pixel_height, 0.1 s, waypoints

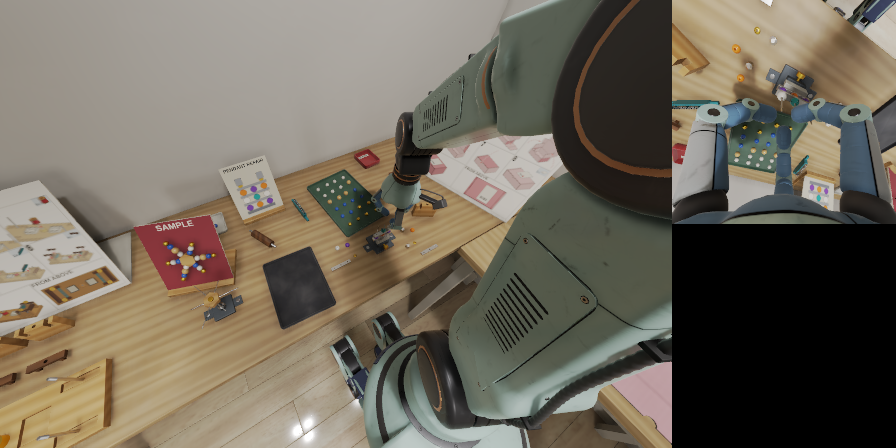R 151 488 362, 0 100 0, -90 0 -44, 19, tips 0 -18 133, 15 9 133, -15 9 133. Base. Head -28 55. Camera 605, 0 82 57, 100 0 0

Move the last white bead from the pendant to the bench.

R391221096500495499501t500500499i500500500m500500500 B500500500 E500499
